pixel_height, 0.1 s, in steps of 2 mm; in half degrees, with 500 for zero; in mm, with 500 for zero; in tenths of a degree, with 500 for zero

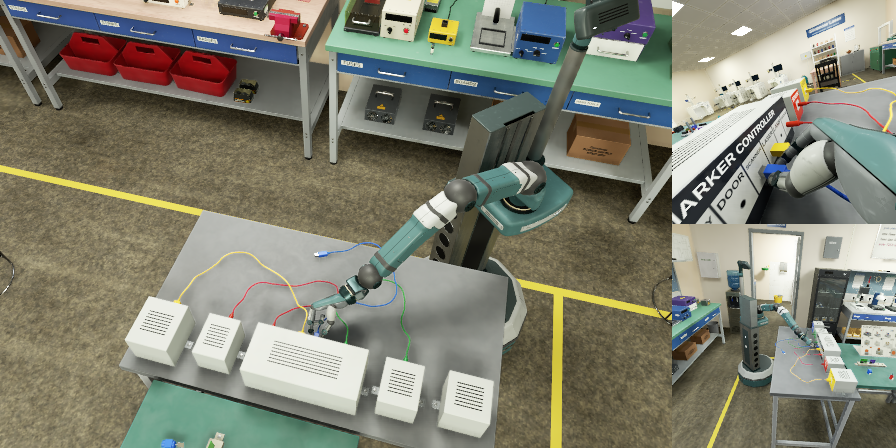R -51 1464 716, -24 51 -83, -96 -1 27, 2, tips 15 35 124, 16 58 126, 7 45 63. Base. Camera 2369, 0 79 61, 100 0 0

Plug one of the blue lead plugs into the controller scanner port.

R316335453484505500498t506540479i509461476m500500500 B500500500
